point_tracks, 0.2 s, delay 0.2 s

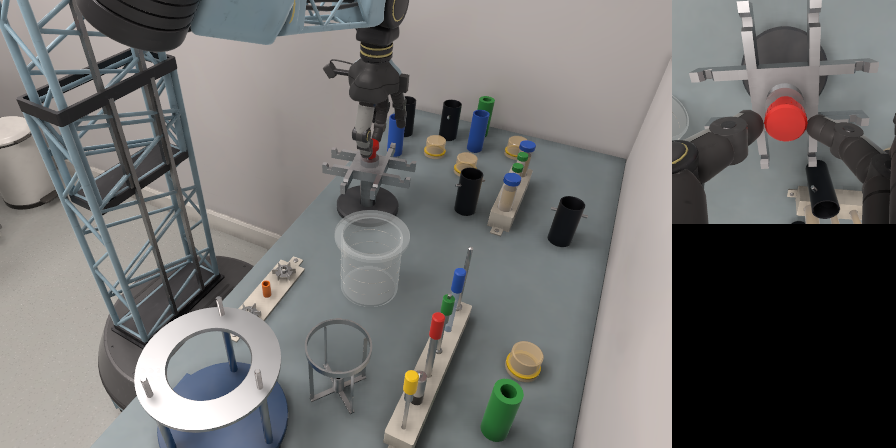R 74 -172 1075, 0 76 65, 40 -60 69, 36, tips 0 -30 176, 30 100 175, 0 29 178, -30 100 174. Base. Camera 746, 0 -76 -65
0: (373.6, 84.7, 0.997)
1: (366.0, 145.9, 1.055)
2: (375.6, 132.7, 1.094)
3: (0.000, -0.030, 0.176)
4: (0.030, 0.100, 0.175)
5: (0.000, 0.029, 0.178)
6: (-0.030, 0.100, 0.174)
base: (0.000, 0.000, 0.000)

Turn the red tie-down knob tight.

0: (373.6, 84.9, 0.997)
1: (376.2, 147.5, 1.052)
2: (365.5, 131.4, 1.099)
3: (0.000, -0.036, 0.176)
4: (0.030, 0.120, 0.161)
5: (0.000, 0.033, 0.178)
6: (-0.030, 0.123, 0.159)
